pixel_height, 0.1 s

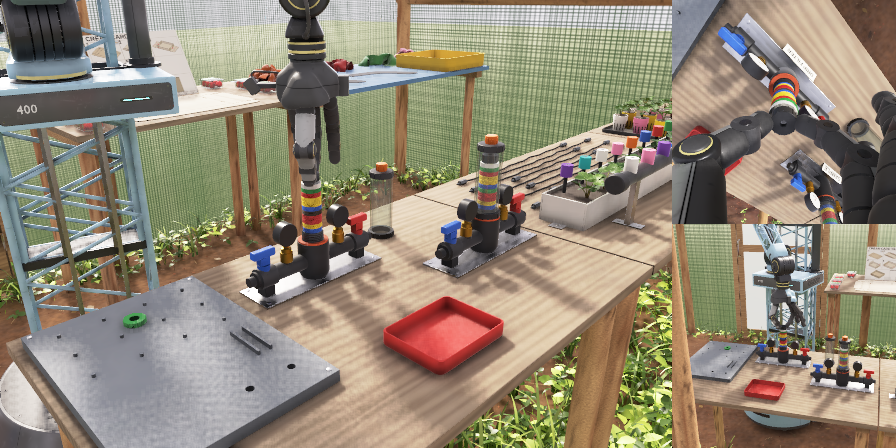R -48 276 937, 0 100 0, 10 0 100, 21, tips 0 -24 175, 30 96 176, 0 21 177, -30 95 176. Camera 459, -1 37 93, 100 2 0

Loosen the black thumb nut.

R309167183501452501485t500514494i500500500m500480492r500500500
